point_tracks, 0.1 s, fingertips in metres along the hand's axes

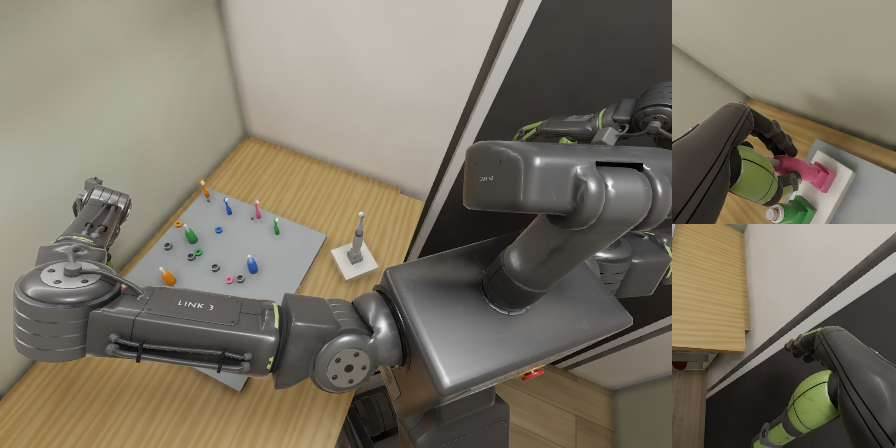R 435 -132 735, -5 58 81, -57 -68 46, 96, tips 15 -12 123, 21 106 124, 4 106 125, -13 107 122, -28 104 102. L -521 115 741, -5 59 80, 85 -40 35, 16, tips 15 -29 124, 24 -58 125, 6 -63 125, -10 -40 66, -22 -39 59. Base. Camera 848, 5 -58 -81
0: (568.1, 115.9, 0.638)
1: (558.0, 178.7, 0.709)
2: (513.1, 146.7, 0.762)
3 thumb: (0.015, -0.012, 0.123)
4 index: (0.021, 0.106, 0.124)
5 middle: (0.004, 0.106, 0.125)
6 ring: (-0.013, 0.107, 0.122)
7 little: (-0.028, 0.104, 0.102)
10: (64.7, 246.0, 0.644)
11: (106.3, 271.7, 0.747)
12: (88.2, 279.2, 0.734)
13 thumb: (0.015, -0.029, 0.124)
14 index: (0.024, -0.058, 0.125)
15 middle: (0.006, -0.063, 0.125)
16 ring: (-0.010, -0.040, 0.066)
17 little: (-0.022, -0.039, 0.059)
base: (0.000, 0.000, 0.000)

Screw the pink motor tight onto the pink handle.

0: (568.6, 116.2, 0.637)
1: (558.3, 179.0, 0.708)
2: (513.3, 146.9, 0.761)
10: (65.7, 246.0, 0.644)
11: (102.9, 274.8, 0.742)
12: (93.1, 275.8, 0.740)
13 thumb: (0.016, -0.046, 0.119)
14 index: (0.023, -0.052, 0.122)
15 middle: (0.005, -0.055, 0.122)
16 ring: (-0.010, -0.040, 0.063)
17 little: (-0.021, -0.039, 0.056)
